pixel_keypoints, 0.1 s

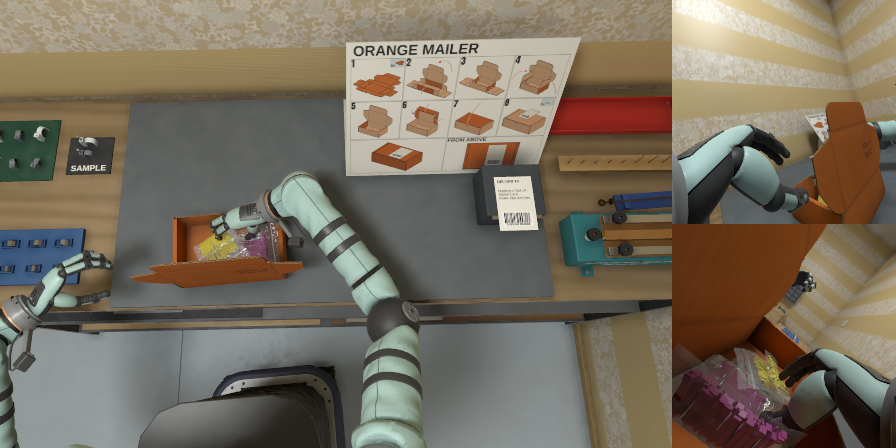R -211 24 1007, -32 42 85, -94 -6 -33, 45, tips 14 12 104, 18 70 106, 3 70 105. L -404 97 839, 79 -4 62, -19 93 31, 42, tips 13 -12 104, 18 -66 105, 3 -67 105. Base. Camera 1808, 0 -28 -96

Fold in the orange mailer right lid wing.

R408479506416518506381515504t498492500i500500500m500500500 L192592502271607503274556501t500500500i500500500m500500500 B500500500
